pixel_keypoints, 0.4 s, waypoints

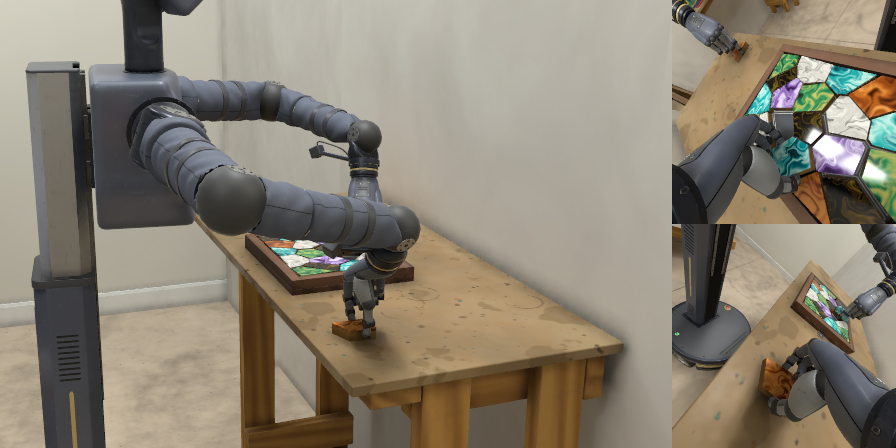R 39 169 1593, -1 96 27, -38 -25 89, 30, tips 15 15 124, 15 76 126, 7 44 74, -10 40 66, -21 39 59. L 42 37 1988, 0 86 51, 3 -51 86, 32, tips 15 -14 124, 15 -78 125, 6 -45 64, -10 -42 58, -22 -41 52. Base. Camera 623, 1 -96 -28

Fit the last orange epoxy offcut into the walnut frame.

R523546499525652504518641496t500507500i501492499m500500497r500500497l500500497 L519451500519519497519532504t501492499i501507499m500500500r500500500l501501500 B500500500
